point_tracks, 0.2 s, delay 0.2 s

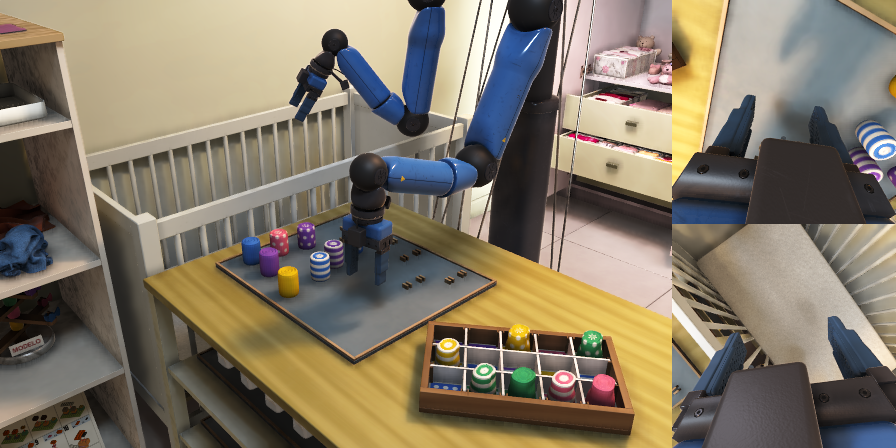R -114 -341 1937, -49 77 40, -21 -56 80, 94. L 63 103 1371, 0 92 39, -79 -24 56, 62. Base. Camera 1555, -3 -90 -43
0: (316.2, 73.1, 1.889)
1: (299.9, 116.1, 1.891)
2: (293.6, 100.2, 1.983)
10: (366.4, 219.3, 1.323)
11: (349.4, 266.4, 1.394)
12: (381.4, 277.7, 1.347)
base: (0.000, 0.000, 0.000)

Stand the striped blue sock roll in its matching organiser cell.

10: (336.7, 203.8, 1.398)
11: (323.0, 248.4, 1.472)
12: (352.2, 258.7, 1.426)
